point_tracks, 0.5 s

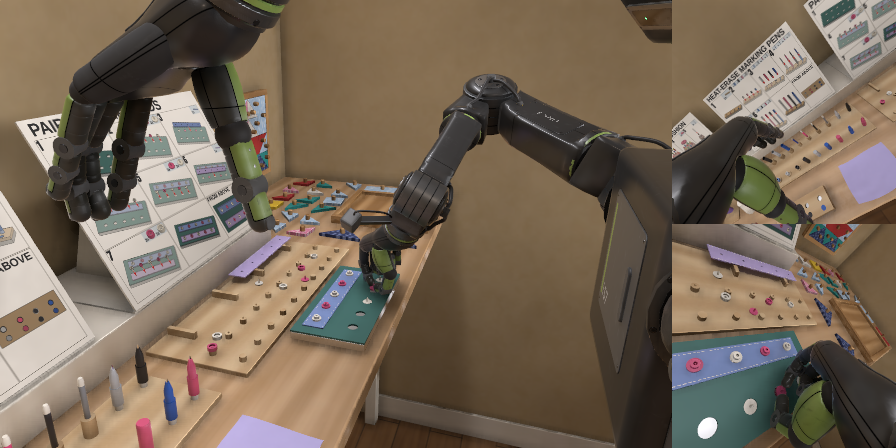R 69 114 906, 0 94 35, -38 -32 87, 3, tips 18 34 106, 19 58 108, 7 44 66, -10 42 58, -21 41 53. L -104 -13 352, 0 94 34, 94 11 -31, 96, tips 15 12 123, 21 -106 124, 4 -106 125, -13 -107 122, -28 -104 102. Base. Camera 435, 0 -94 -34
0: (376.5, 224.1, 0.864)
1: (377.8, 291.8, 0.896)
2: (372.1, 286.2, 0.916)
3: (0.018, 0.034, 0.106)
4: (0.019, 0.058, 0.108)
5: (0.007, 0.044, 0.066)
6: (-0.010, 0.042, 0.058)
7: (-0.021, 0.041, 0.053)
10: (158.6, 11.7, 0.310)
11: (257.3, 212.8, 0.333)
12: (110.4, 195.8, 0.370)
13: (0.015, 0.012, 0.123)
14: (0.021, -0.106, 0.124)
15: (0.004, -0.106, 0.125)
16: (-0.013, -0.107, 0.122)
17: (-0.028, -0.104, 0.102)
base: (0.000, 0.000, 0.000)

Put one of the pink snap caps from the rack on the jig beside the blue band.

0: (376.4, 225.8, 0.868)
1: (377.5, 292.9, 0.901)
2: (372.4, 287.8, 0.918)
3: (0.018, 0.036, 0.104)
4: (0.019, 0.055, 0.106)
10: (158.7, 11.5, 0.310)
11: (257.6, 212.8, 0.333)
12: (110.5, 195.8, 0.370)
